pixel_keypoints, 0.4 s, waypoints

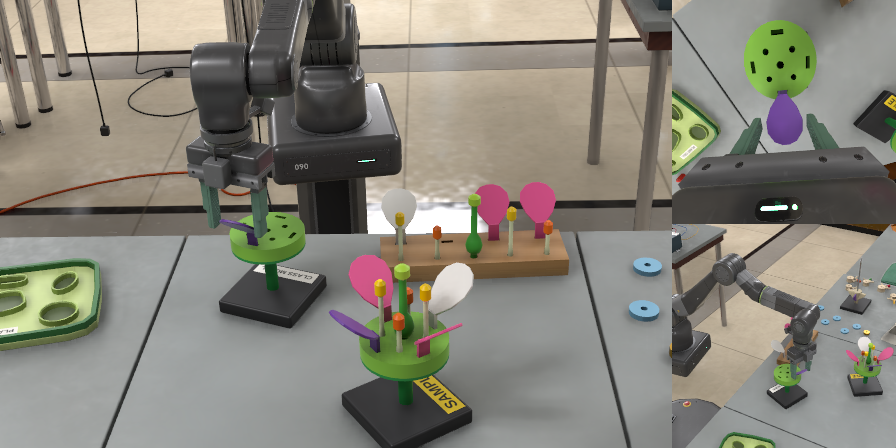R -138 -2 1424, 5 86 50, 90 18 -39, 64. Camera 878, -6 -87 -50

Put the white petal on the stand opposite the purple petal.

R393346490
